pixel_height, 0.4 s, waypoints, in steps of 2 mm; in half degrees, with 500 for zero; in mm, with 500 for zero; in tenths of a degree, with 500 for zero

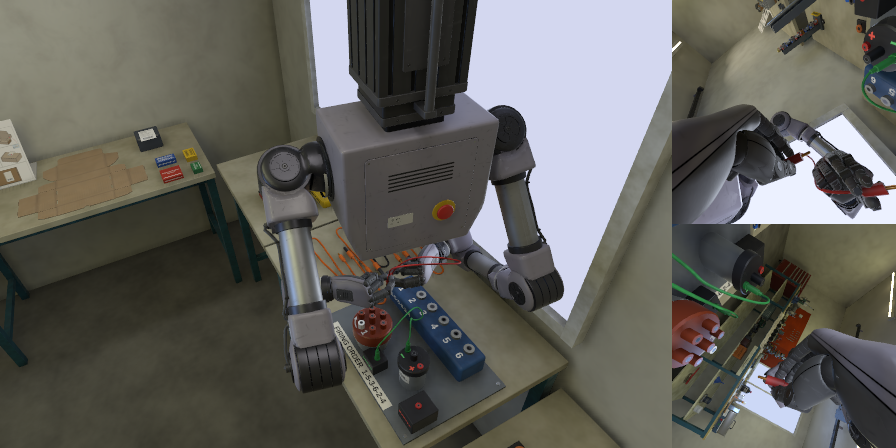R 98 906 859, -99 16 0, 0 0 -100, 5, tips 15 36 124, 21 59 126, 5 55 125, -12 43 56, -28 40 51. L 76 837 780, 80 3 59, -59 10 80, 6, tips 15 -36 126, 21 -57 126, 5 -56 125, -12 -43 56, -28 -40 51. Base. Camera 1983, -4 64 77, 100 6 0

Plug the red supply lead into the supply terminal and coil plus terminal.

R408300544500485499495t501509497i500494498m500496498r500500500l500499501 L403330540504513493494t501482494i499510497m500507497r500501500l500500500 B500500500
